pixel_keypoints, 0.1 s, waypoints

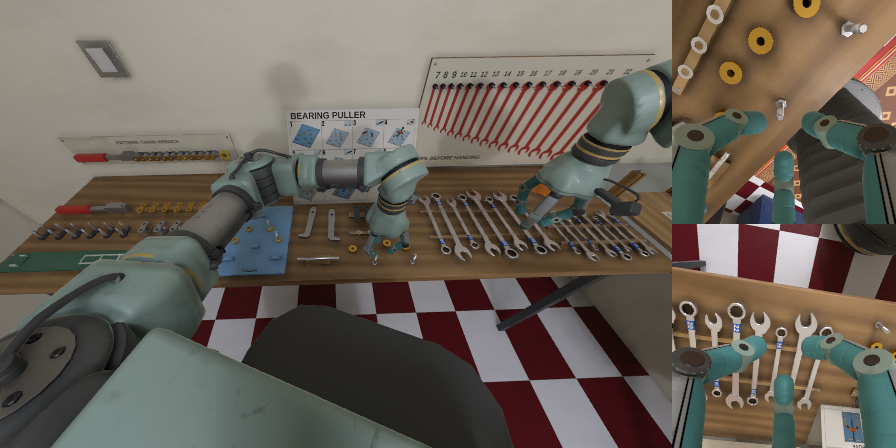R 420 -13 481, 1 65 76, -94 -25 22, 34, tips 0 -25 147, 21 13 147, -22 12 147. L 116 59 581, 1 65 76, 94 25 -22, 34, tips 0 25 147, 22 -12 146, -22 -13 146. Base. Head 19 48. Camera 563, -1 -65 -76

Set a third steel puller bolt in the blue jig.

R738420500705494501681486499t500500500i500500500m500501500 L548493525550542523533535519t500495500i496502500m504502500
